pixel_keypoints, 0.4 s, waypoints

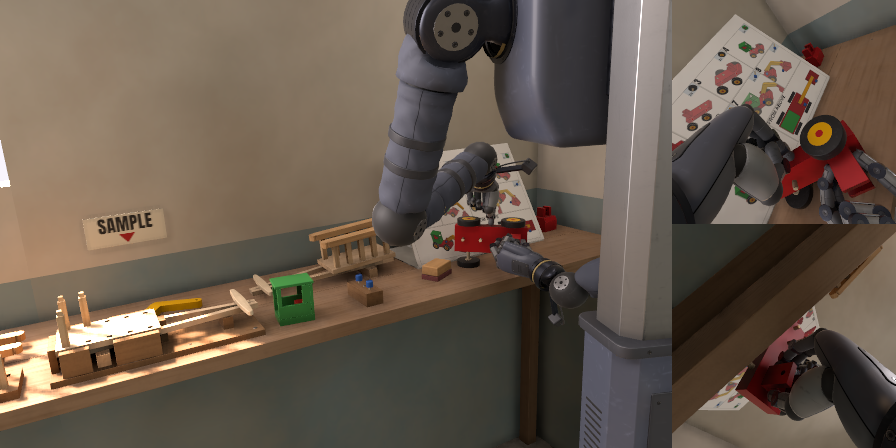R 420 46 1268, 26 -51 82, -95 1 31, 24, tips 16 26 124, 24 65 125, 7 65 125, -10 43 56, -22 42 51. L 375 -8 1301, 13 90 41, -29 43 -85, 0, tips 21 -44 80, 17 -47 124, 6 -43 75, -10 -40 66, -22 -39 60. Base. Camera 443, -7 -97 -24

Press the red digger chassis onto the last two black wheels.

R675575501680530503668530500t502536485i498482494m498481491r500500500l501500500 L650438506651509504651504504t501500500i499498501m500500500r500500500l500500501 B500500500
